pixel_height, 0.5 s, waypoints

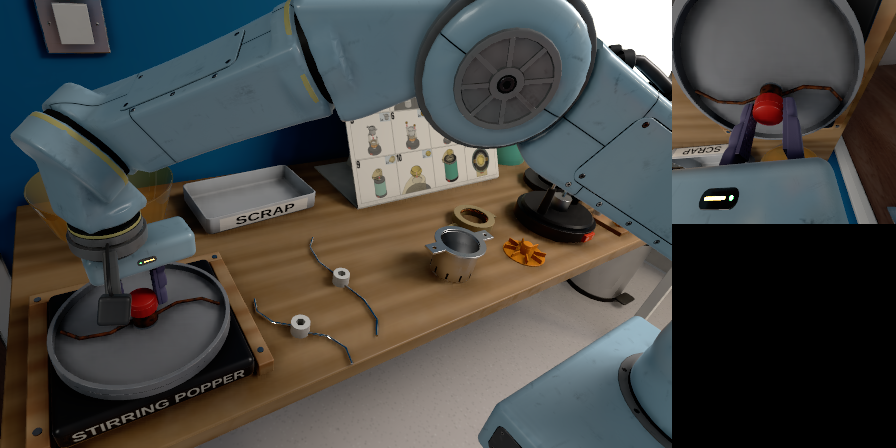R -195 359 324, 0 100 0, -79 0 -61, 30. Camera 440, 6 57 82, 99 -11 0

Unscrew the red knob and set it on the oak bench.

R137309080499368499471
